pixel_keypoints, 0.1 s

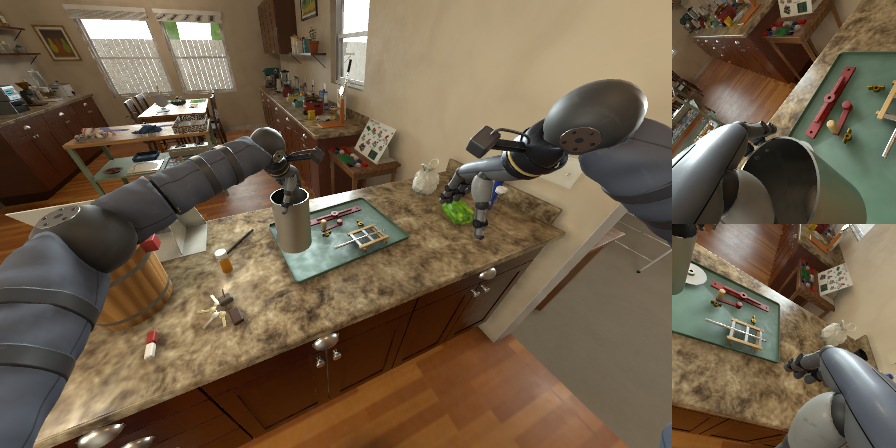R 246 -20 441, 0 79 61, -12 -60 79, 96, tips 15 -12 123, 21 106 124, 4 106 125, -13 107 122, -28 104 102. L -126 -71 668, 0 79 61, -1 61 -79, 96, tips -1 9 120, 23 -125 115, 3 -111 121, -15 -107 119, -31 -112 97. Base. Camera 1510, 0 -79 -61

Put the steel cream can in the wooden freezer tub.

R647394498641511499608461499 L431385435434464438443435446t498468503i500500500m500516502r501517503l500500500 B500500500
